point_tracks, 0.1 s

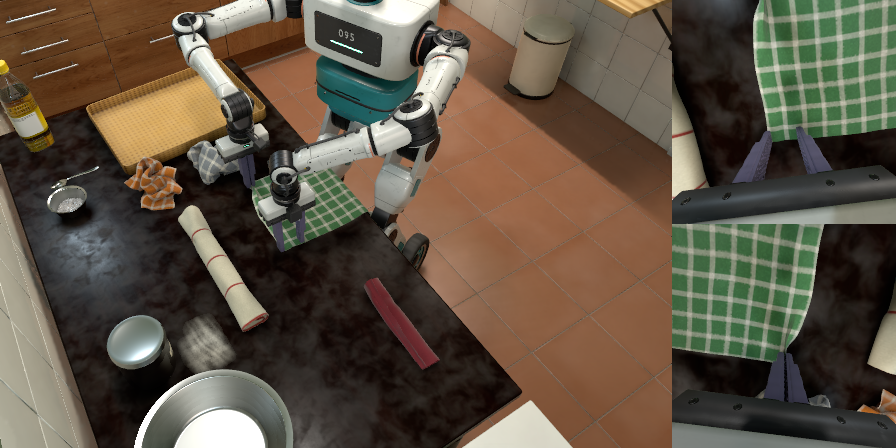R -239 -117 1552, 0 64 77, -85 41 -34, 2. L -115 44 1430, 0 64 76, 85 -40 34, 46. Base. Camera 1897, 0 -64 -77
0: (243.0, 148.3, 1.460)
1: (252.0, 179.0, 1.556)
2: (244.8, 182.1, 1.548)
10: (286.6, 208.8, 1.339)
11: (300.8, 234.9, 1.442)
12: (278.2, 245.5, 1.419)
base: (0.000, 0.000, 0.000)

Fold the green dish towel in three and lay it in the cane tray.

0: (243.0, 148.4, 1.460)
1: (251.7, 179.3, 1.556)
2: (245.1, 182.1, 1.549)
10: (287.1, 209.7, 1.341)
11: (299.9, 236.2, 1.443)
12: (280.1, 245.6, 1.423)
